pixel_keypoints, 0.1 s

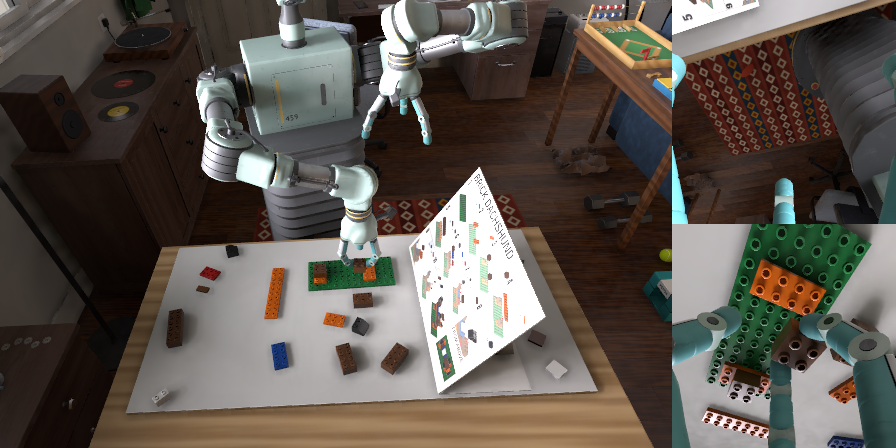R 60 87 1112, 5 73 68, -5 68 -73, 44, tips 0 -43 145, 22 9 150, -21 9 150. L 149 -231 1044, 5 73 68, -96 22 -16, 142, tips 0 82 147, 71 -41 147, -71 -41 147. Base. Camera 906, -5 -73 -68

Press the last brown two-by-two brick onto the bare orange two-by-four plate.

R531495519531535513532556524t500500500i488499497m511499497 L564282500 B500500500
